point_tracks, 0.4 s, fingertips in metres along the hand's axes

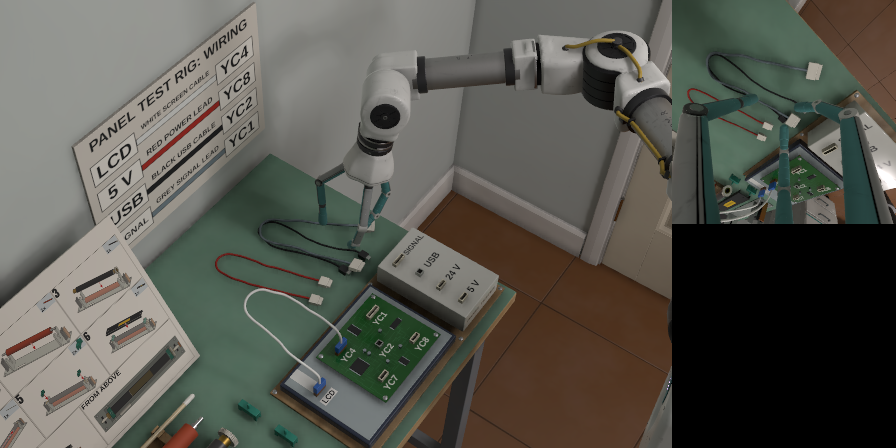R 25 14 1761, -18 70 69, 89 41 -18, 54, tips 0 -51 199, 21 12 199, -21 12 199. Base. Camera 1437, 0 -63 -78
0: (362.8, 181.4, 1.678)
1: (330.5, 222.6, 1.767)
2: (367.9, 239.7, 1.754)
3 thumb: (0.000, -0.051, 0.199)
4 index: (0.021, 0.012, 0.199)
5 middle: (-0.021, 0.012, 0.199)
base: (0.000, 0.000, 0.000)

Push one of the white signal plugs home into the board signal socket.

0: (358.6, 195.6, 1.683)
1: (324.9, 236.4, 1.770)
2: (362.1, 254.1, 1.757)
3 thumb: (0.000, -0.052, 0.200)
4 index: (0.021, 0.013, 0.199)
5 middle: (-0.021, 0.013, 0.200)
